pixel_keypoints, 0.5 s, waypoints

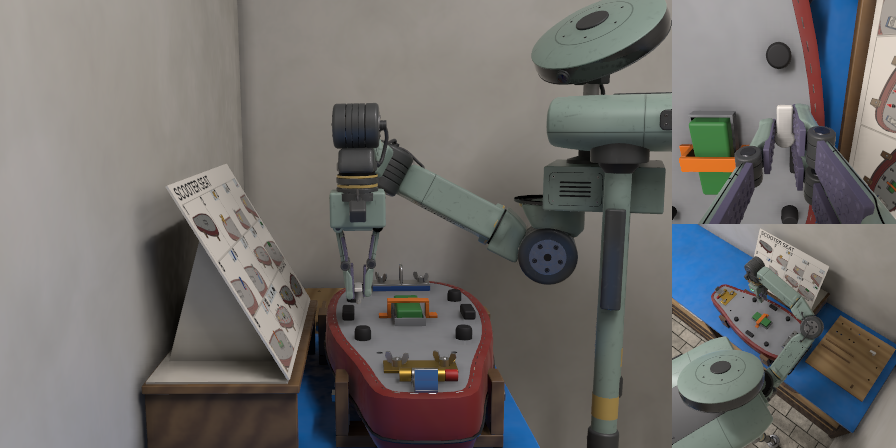R 35 95 1119, 2 99 16, -100 1 3, 13. Base. Camera 451, -2 -99 -15

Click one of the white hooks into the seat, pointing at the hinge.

R539515397547641398533641398
